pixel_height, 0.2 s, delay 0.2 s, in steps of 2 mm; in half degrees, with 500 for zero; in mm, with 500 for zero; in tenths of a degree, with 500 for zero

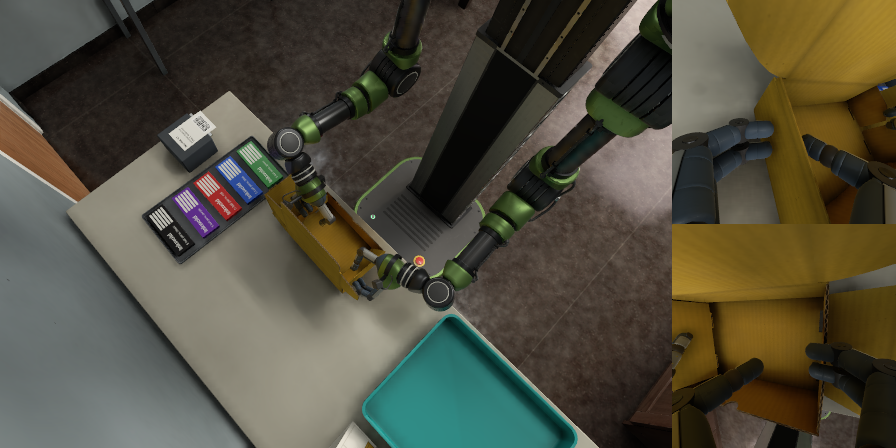R -38 1075 386, 9 94 -34, -70 30 65, 42, tips 0 -29 130, 12 29 132, -12 32 133. L 63 1101 236, -78 63 3, -29 -40 87, 24, tips 0 23 128, 12 -18 130, -12 -18 129. Base. Camera 1943, 2 94 33, 100 -2 0

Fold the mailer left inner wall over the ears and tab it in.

R315219427498500497499t500500500i500500500m500499499 L352277419500500500484t500496499i500505499m500504499 B500500500
